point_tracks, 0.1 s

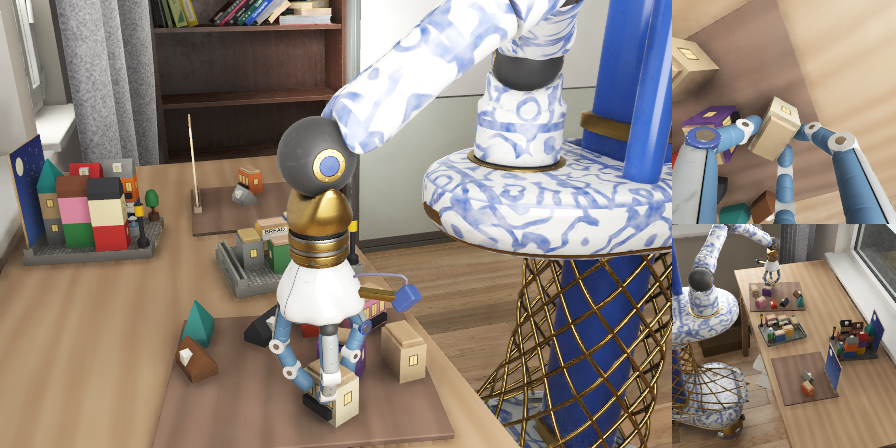R -15 171 637, 1 93 37, -73 26 -63, 31, tips 0 -35 147, 14 10 147, -15 10 147. Base. Camera 447, -1 -93 -37
0: (318.8, 281.1, 0.593)
1: (338.2, 369.6, 0.653)
2: (303.3, 389.6, 0.621)
3: (0.000, -0.035, 0.147)
4: (0.014, 0.010, 0.147)
5: (-0.015, 0.010, 0.147)
base: (0.000, 0.000, 0.000)

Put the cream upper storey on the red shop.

0: (318.8, 279.1, 0.592)
1: (333.4, 370.6, 0.648)
2: (308.5, 384.9, 0.625)
3: (0.000, -0.022, 0.143)
4: (0.011, 0.002, 0.143)
5: (-0.011, 0.002, 0.143)
